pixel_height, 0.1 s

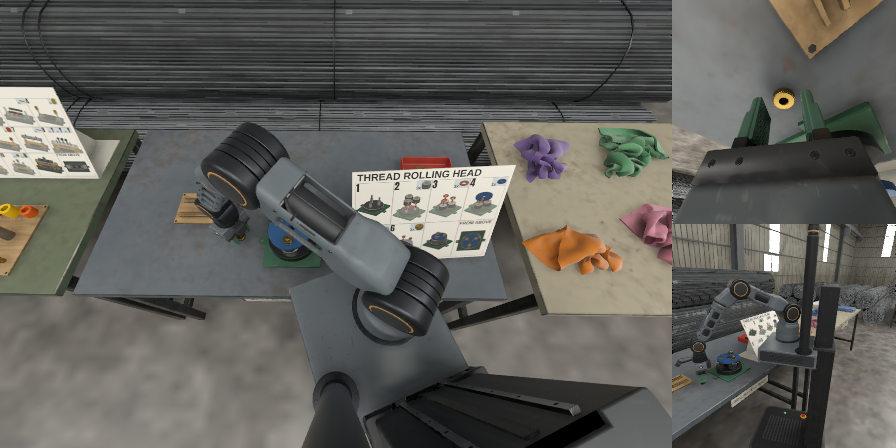R -308 764 360, 1 100 -1, 52 0 86, 40. Base. Head -20 63. Camera 800, 0 89 46, 100 0 0

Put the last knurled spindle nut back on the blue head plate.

R239233031500500500500 B500500500 E500499
